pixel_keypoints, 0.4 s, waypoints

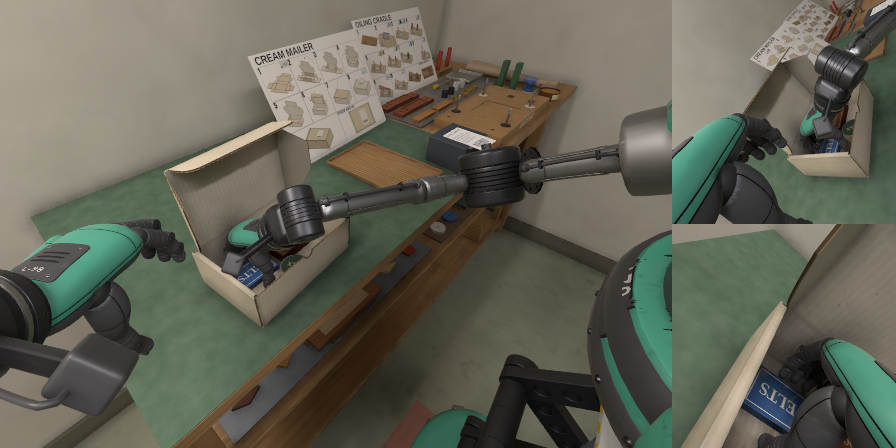R -153 86 601, -8 72 69, -79 -47 40, 62, tips 15 8 124, 21 83 125, 4 86 125, -13 84 121, -27 86 109. L -184 74 340, 3 50 87, -5 87 -49, 80, tips 15 1 124, 21 -94 125, 4 -94 125, -12 -95 122, -27 -95 107. Base. Camera 477, -1 -76 -65

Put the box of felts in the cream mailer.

R407492489428580495403551487t501512500i500495500m500497500r500499500l500500500 L240528500307676504336542497t500500500i500500500m500500500r500500500l500499500 B500500500
